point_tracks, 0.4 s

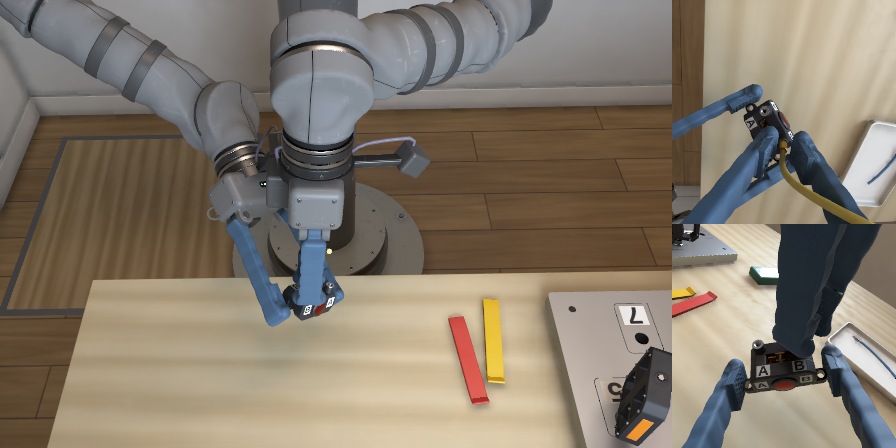R -37 87 723, 43 87 -23, -66 13 -74, 72. L -29 64 679, -7 76 65, 3 65 -76, 13. Camera 698, -2 -62 -78
0: (260.3, 207.7, 0.751)
1: (329.6, 291.0, 0.757)
2: (273.0, 308.7, 0.690)
10: (313.4, 194.4, 0.602)
11: (308.4, 294.2, 0.667)
12: (308.3, 271.8, 0.692)

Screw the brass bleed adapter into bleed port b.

0: (260.2, 207.6, 0.751)
1: (326.8, 291.7, 0.754)
2: (276.1, 307.5, 0.693)
10: (312.0, 194.3, 0.602)
11: (320.7, 289.0, 0.674)
12: (294.8, 276.3, 0.686)
